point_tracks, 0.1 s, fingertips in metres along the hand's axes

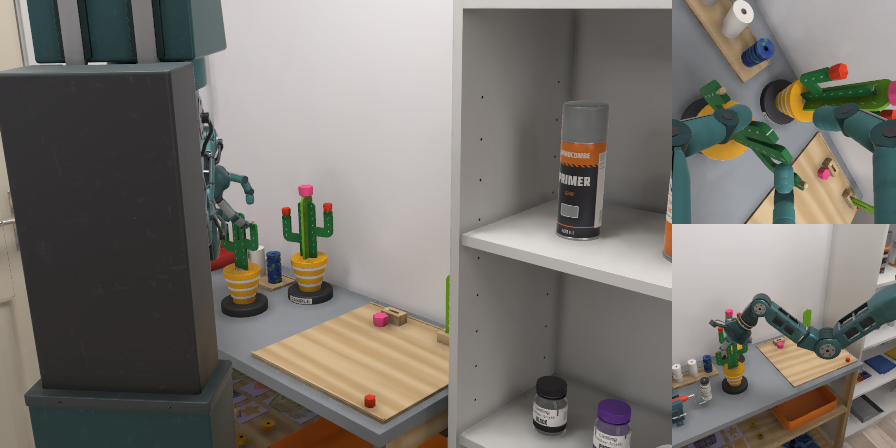R -218 -26 1752, 51 54 67, 85 -23 -47, 59, tips 0 -38 152, 31 18 151, -34 20 152. Base. Camera 724, -3 -95 -30
0: (205.8, 181.1, 1.671)
1: (225.1, 215.5, 1.770)
2: (252.8, 207.4, 1.733)
3 thumb: (0.000, -0.038, 0.152)
4 index: (0.031, 0.018, 0.151)
5 middle: (-0.034, 0.020, 0.152)
base: (0.000, 0.000, 0.000)

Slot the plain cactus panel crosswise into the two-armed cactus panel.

0: (202.7, 176.3, 1.663)
1: (222.1, 211.2, 1.762)
2: (250.1, 203.0, 1.725)
4 index: (0.033, 0.019, 0.152)
